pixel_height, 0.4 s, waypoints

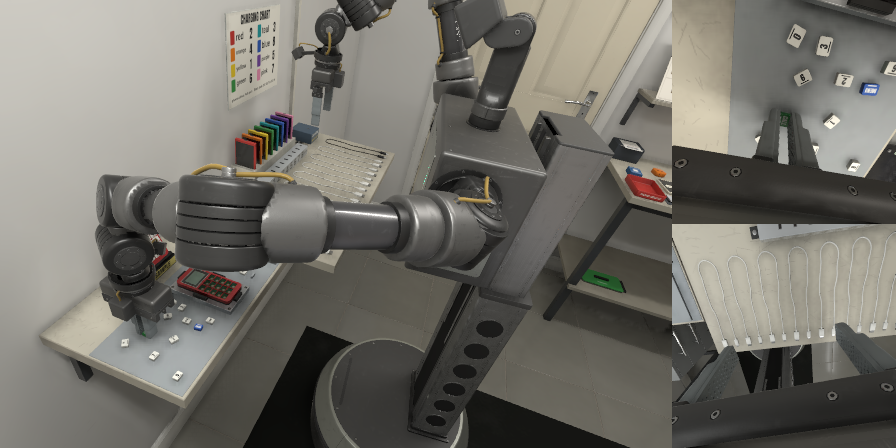R 11 368 992, 0 100 0, 23 0 97, 110. L -274 628 459, 0 100 0, 94 0 -34, 11. Base. Camera 645, 8 59 80, 99 -14 0

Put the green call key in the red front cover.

L148317038500472500497 B500500500
